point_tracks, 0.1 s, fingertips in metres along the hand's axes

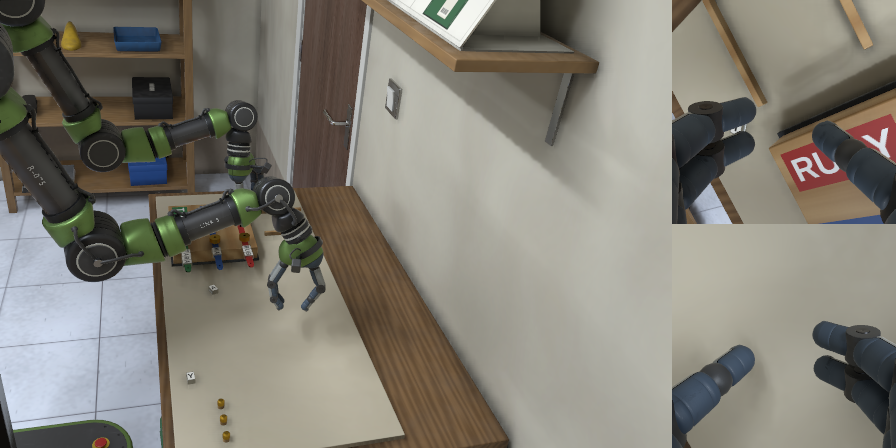R -90 163 1345, -16 93 33, -99 -15 -7, 35, tips 0 -27 146, 12 26 147, -12 25 147. L -228 -82 1762, 17 62 77, -36 77 -54, 34, tips 0 26 146, 12 -25 147, -12 -25 147. Base. Camera 957, 10 -86 -51
0: (300.4, 248.2, 1.306)
1: (305.2, 302.8, 1.347)
2: (279.0, 299.0, 1.343)
3 thumb: (0.000, -0.027, 0.146)
4 index: (0.012, 0.026, 0.147)
5 middle: (-0.012, 0.025, 0.147)
10: (239.3, 162.7, 1.669)
11: (247.3, 200.2, 1.747)
12: (255.8, 185.6, 1.776)
13 thumb: (0.000, 0.026, 0.146)
14 index: (0.012, -0.025, 0.147)
15 middle: (-0.012, -0.025, 0.147)
base: (0.000, 0.000, 0.000)

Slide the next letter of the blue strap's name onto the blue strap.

0: (300.6, 248.3, 1.306)
1: (305.2, 302.8, 1.347)
2: (279.1, 299.1, 1.344)
5 middle: (-0.012, 0.026, 0.147)
10: (251.3, 153.3, 1.710)
11: (251.6, 194.7, 1.769)
12: (252.2, 182.5, 1.809)
